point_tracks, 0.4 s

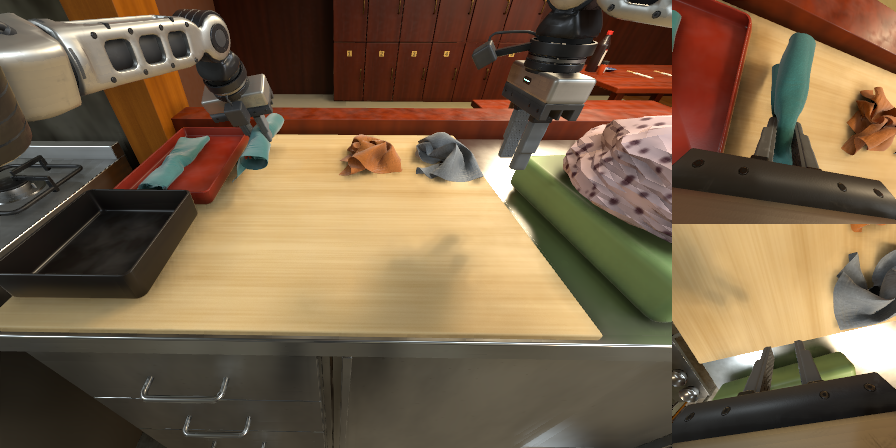R 275 -106 440, 0 77 64, 3 -64 77, 30. L -157 -183 591, 17 40 90, 98 -12 -13, 20. Base. Head 0 40. Camera 315, 0 -77 -64
0: (549.8, 67.9, 0.363)
1: (519.9, 162.1, 0.421)
2: (505.4, 147.5, 0.459)
10: (231.3, 87.2, 0.483)
11: (269.0, 133.6, 0.588)
12: (250.8, 136.5, 0.594)
base: (0.000, 0.000, 0.000)
head: (-0.001, 0.697)

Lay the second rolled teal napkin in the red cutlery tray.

0: (549.7, 68.1, 0.363)
1: (519.8, 162.2, 0.421)
2: (505.3, 147.6, 0.459)
10: (219.9, 90.6, 0.490)
11: (259.6, 135.4, 0.595)
12: (244.5, 138.5, 0.600)
